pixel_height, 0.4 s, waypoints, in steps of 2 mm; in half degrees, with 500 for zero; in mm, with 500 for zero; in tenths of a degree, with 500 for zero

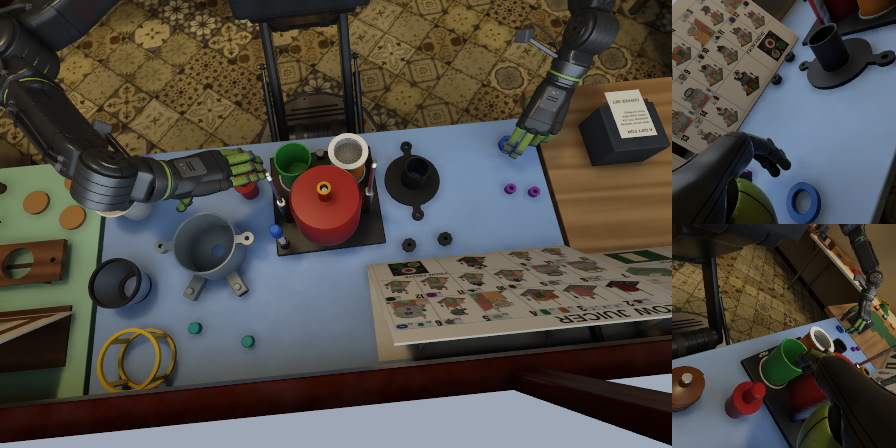R -229 607 258, 1 100 0, 82 -1 57, 96, tips 15 -32 110, 21 126 111, 4 126 112, -13 127 108, -30 122 87. L 387 702 413, 2 100 -2, 43 1 90, 60, tips 15 -10 125, 24 -84 126, 6 -85 125, -10 -40 66, -21 -39 60. Base. Camera 1513, -2 96 29, 100 2 0

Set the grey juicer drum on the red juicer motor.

R208218440500467501500t500500500i500500500m500500500r500500500l500500500 L514136406500500500501t500500500i500500500m500500500r500500500l500500500 B500500500
